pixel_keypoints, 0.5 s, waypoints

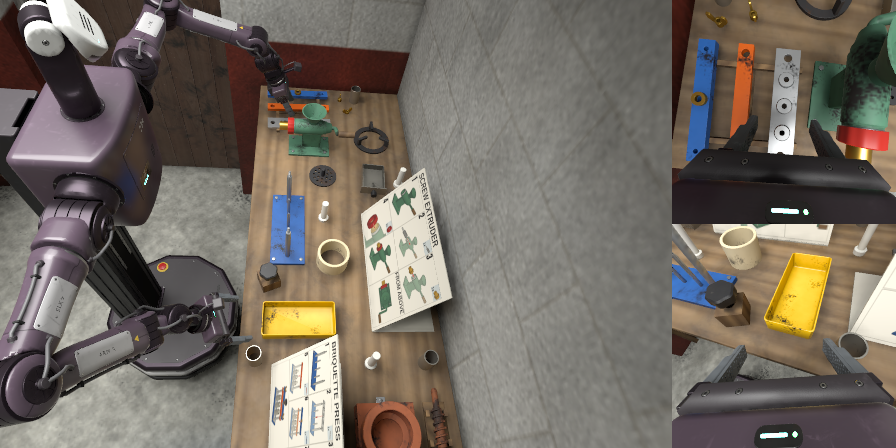R -261 257 1099, 56 18 81, 41 79 -45, 110. L -171 -449 1533, 29 49 82, 9 84 -53, 74. Base. Camera 1162, 12 -54 -83

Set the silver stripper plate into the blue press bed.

R368640500 L461293516461343516460318516
